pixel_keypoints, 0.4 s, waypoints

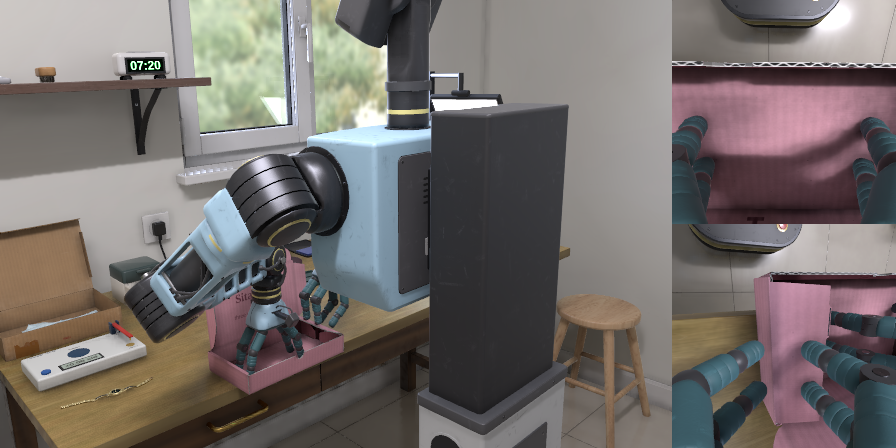R -35 206 1330, -27 96 -5, -68 -23 -70, 27, tips 19 -22 131, 19 21 131, -19 22 131, -19 -22 131. L -134 280 1239, 3 97 25, -73 19 -66, 112, tips 19 66 131, 19 -66 131, -19 -66 131, -19 66 131. Base. Camera 584, -3 -97 -25

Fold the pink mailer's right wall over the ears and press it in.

R493568495490648501473648498t500501500i500502501m500500501r500501500 L431626502410722504457693499t500495502i500505502m500505502r500493503 B500500500
